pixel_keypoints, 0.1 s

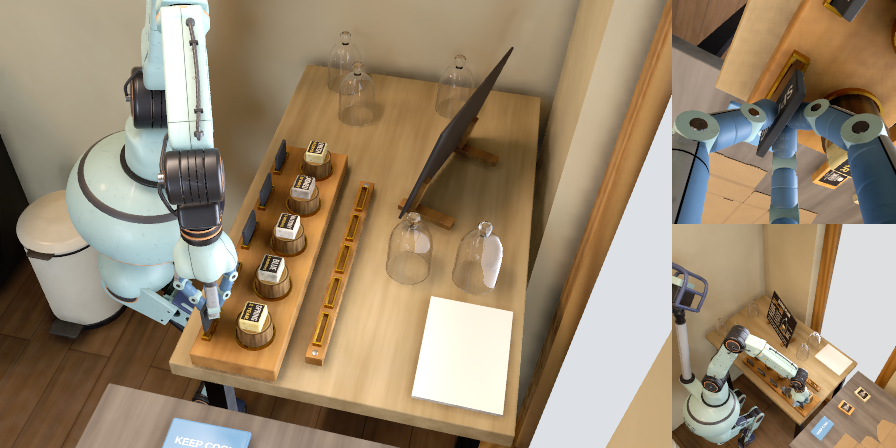R -195 127 1160, -2 76 65, 97 17 -17, 4, tips 0 -13 146, 7 4 145, -7 5 145. Base. Camera 1013, 0 -69 -72

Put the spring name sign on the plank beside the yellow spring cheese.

R368535500369618500380622500t500509496i500493498m500494499 B500500500
